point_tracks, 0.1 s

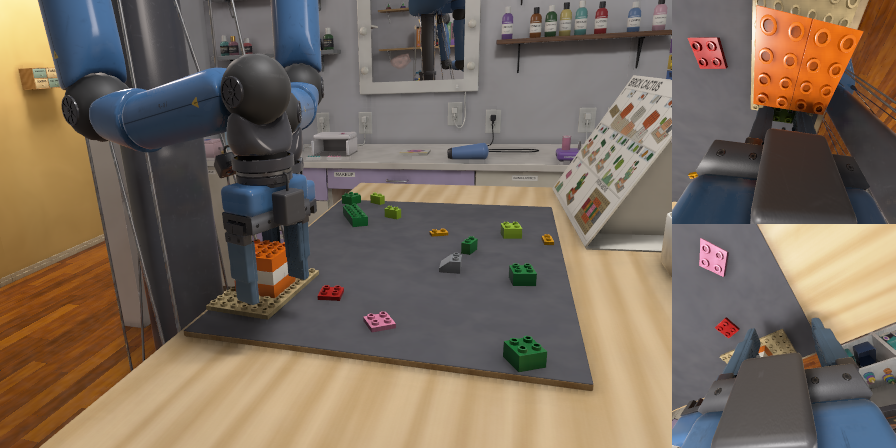R -75 67 631, 5 96 29, -62 26 -74, 75. L -78 55 806, 4 96 28, -92 -7 38, 30. Base. Camera 321, -5 -95 -29
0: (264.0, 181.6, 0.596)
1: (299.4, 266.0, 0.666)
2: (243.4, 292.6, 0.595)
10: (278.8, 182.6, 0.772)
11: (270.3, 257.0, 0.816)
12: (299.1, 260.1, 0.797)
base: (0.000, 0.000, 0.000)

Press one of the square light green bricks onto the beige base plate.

0: (264.1, 181.8, 0.596)
1: (292.5, 269.4, 0.656)
2: (251.8, 288.8, 0.605)
10: (278.6, 183.0, 0.772)
11: (266.7, 256.9, 0.818)
12: (302.9, 260.9, 0.794)
